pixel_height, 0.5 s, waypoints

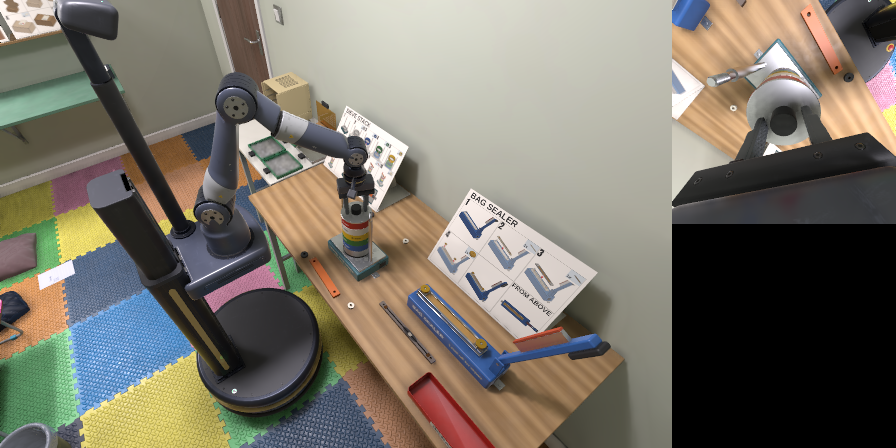R 16 804 838, 0 100 0, -99 0 -15, 50. Base. Camera 1051, -5 72 69, 100 6 0

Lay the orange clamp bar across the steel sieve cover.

R353202279500499500501 B500500500
